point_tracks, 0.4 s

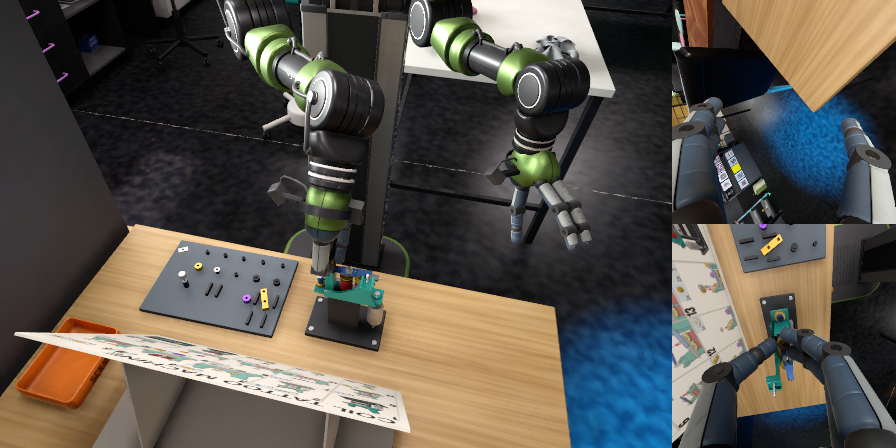R -9 52 658, 1 64 77, 29 -74 61, 5, tips 0 -16 145, 12 4 146, -12 9 147. L 338 21 713, 20 98 6, -21 -1 98, 126, tips 0 75 145, 12 -74 147, -12 -74 147. Base. Camera 1533, 1 -69 -72
0: (327.6, 203.6, 0.566)
1: (326.6, 264.6, 0.650)
2: (331.6, 251.3, 0.666)
3: (0.000, -0.016, 0.145)
4: (0.012, 0.004, 0.146)
5: (-0.012, 0.009, 0.147)
10: (530.6, 162.8, 0.706)
11: (515.7, 234.0, 0.784)
12: (577.3, 237.9, 0.642)
13: (0.000, 0.075, 0.145)
14: (0.012, -0.074, 0.147)
15: (-0.012, -0.074, 0.147)
base: (0.000, 0.000, 0.000)

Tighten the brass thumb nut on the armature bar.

0: (330.6, 204.7, 0.568)
1: (330.7, 265.1, 0.652)
2: (328.7, 254.4, 0.665)
3: (0.000, -0.010, 0.143)
4: (0.012, -0.001, 0.144)
5: (-0.012, 0.003, 0.145)
10: (530.4, 162.8, 0.706)
11: (515.6, 234.0, 0.784)
12: (577.2, 237.8, 0.642)
